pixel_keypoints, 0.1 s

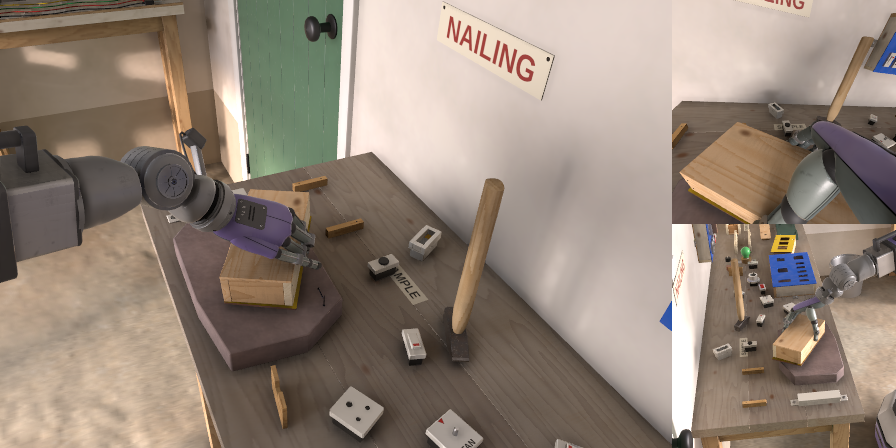R -94 23 797, -2 40 92, 100 8 -1, 92, tips 16 -10 122, 21 99 120, 4 96 123, -12 98 120, -30 118 85. Base. Camera 601, 3 -79 -62

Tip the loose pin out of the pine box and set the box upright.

R416469490390518489456525493t497521500i499478503m500484500r501497501l500500500 B500500500
